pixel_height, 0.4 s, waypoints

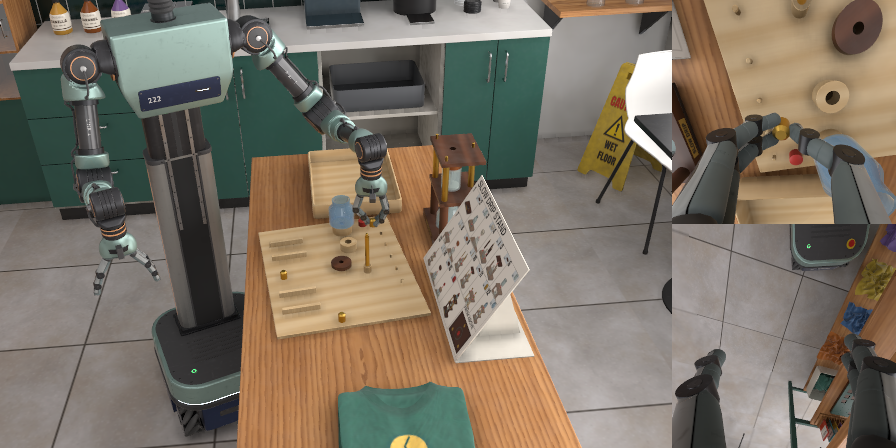R -579 1114 1453, 0 100 0, 91 0 41, 126, tips 0 -75 146, 12 74 147, -12 74 147. L 58 1140 1743, 0 100 0, -100 0 4, 8, tips 0 13 144, 12 -12 146, -12 -12 146. Base. Camera 1230, -2 55 83, 100 4 0

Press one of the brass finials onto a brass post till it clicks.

R126281116 L383195164500500500492t500483492i500513495m500514495 B500500500
